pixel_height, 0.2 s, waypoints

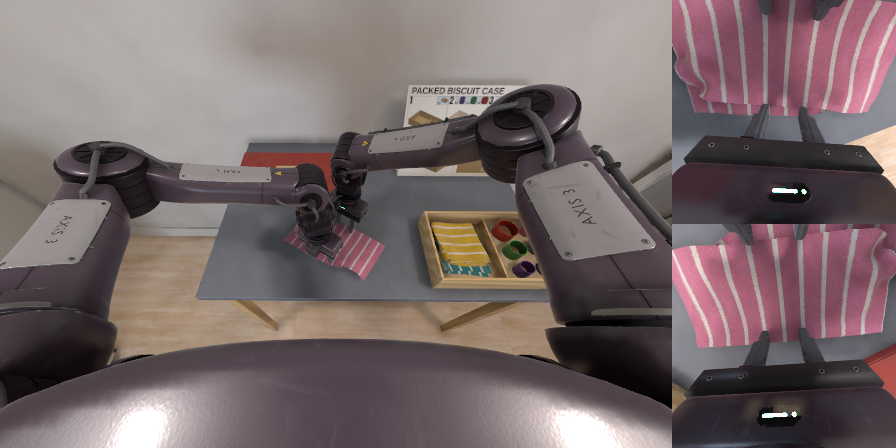R 29 597 395, -3 100 -6, -84 0 54, 42. L -37 598 293, 4 100 6, 84 -1 -54, 42. Base. Head 0 56. Camera 626, 0 83 55, 100 0 0

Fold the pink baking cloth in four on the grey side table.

R344225024 L323253023501500500500 B500500500
